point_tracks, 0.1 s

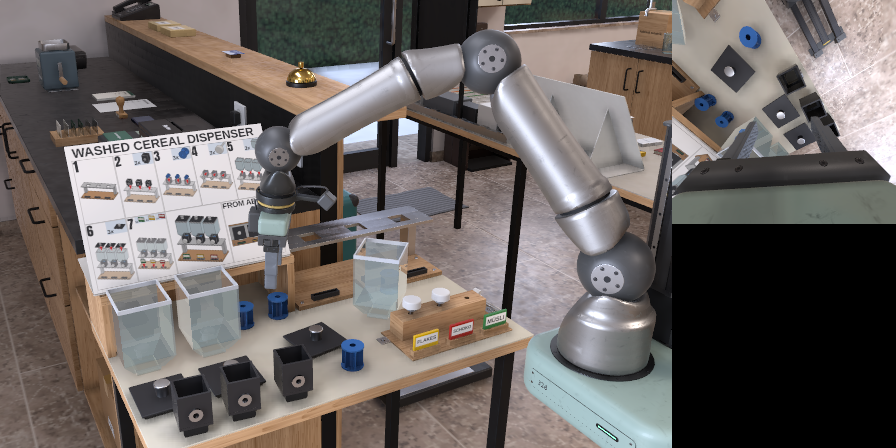R -110 80 1279, -7 90 42, -3 42 -91, 76. Base. Camera 809, 0 -93 -38
0: (275.1, 206.5, 1.228)
1: (275.3, 255.9, 1.323)
2: (269.5, 282.1, 1.236)
base: (0.000, 0.000, 0.000)

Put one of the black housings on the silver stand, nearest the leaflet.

0: (271.7, 218.2, 1.222)
1: (274.8, 266.1, 1.318)
2: (260.7, 293.1, 1.233)
